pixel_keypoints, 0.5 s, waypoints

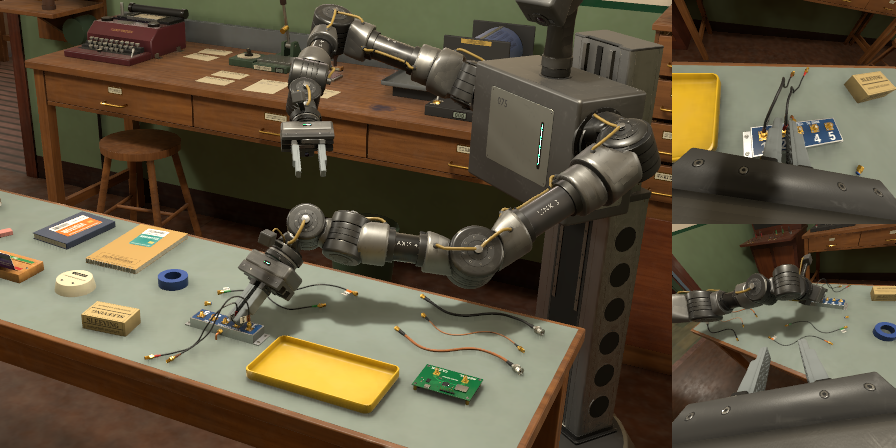R -53 -112 1902, 9 78 -62, -99 3 -11, 40. L -176 166 1646, -58 77 -26, -69 -30 66, 7. Camera 849, 2 -92 -40

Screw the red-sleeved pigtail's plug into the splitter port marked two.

R470356500 L448563493399633499404639501
